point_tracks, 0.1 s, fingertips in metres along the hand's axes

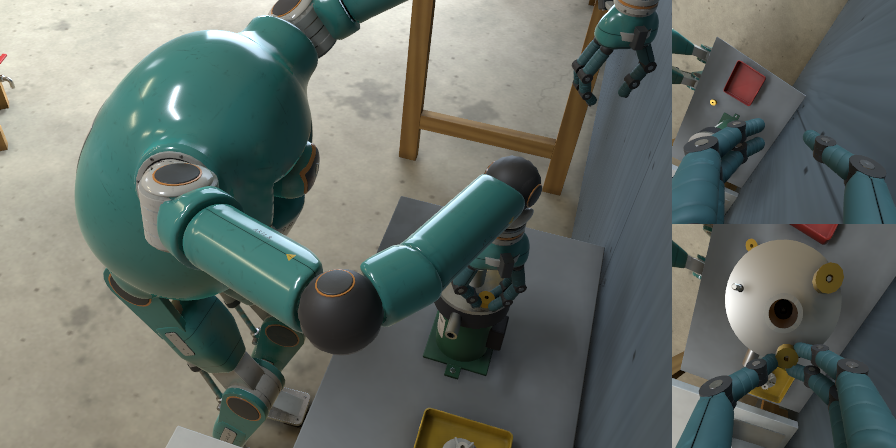R 224 112 1146, 0 70 72, 99 -11 11, 11, tips 0 -14 144, 12 18 147, -12 10 145. L 423 -208 1194, 0 68 73, 98 -12 12, 41, tips 0 30 145, 12 -29 146, -12 -29 146. Base. Camera 1098, 1 -69 -73
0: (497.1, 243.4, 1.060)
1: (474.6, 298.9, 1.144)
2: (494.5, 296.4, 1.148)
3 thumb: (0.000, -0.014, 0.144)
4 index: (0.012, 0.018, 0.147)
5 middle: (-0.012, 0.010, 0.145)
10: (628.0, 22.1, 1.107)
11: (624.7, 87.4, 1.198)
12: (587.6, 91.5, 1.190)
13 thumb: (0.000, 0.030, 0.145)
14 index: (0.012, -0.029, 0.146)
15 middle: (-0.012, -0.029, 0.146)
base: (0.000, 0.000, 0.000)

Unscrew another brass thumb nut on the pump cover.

0: (496.7, 242.0, 1.061)
1: (479.4, 298.6, 1.144)
2: (489.3, 292.5, 1.152)
3 thumb: (0.000, 0.007, 0.134)
4 index: (0.012, -0.006, 0.137)
5 middle: (-0.012, 0.002, 0.141)
10: (627.8, 22.1, 1.107)
11: (624.5, 87.4, 1.199)
12: (587.4, 91.5, 1.191)
base: (0.000, 0.000, 0.001)
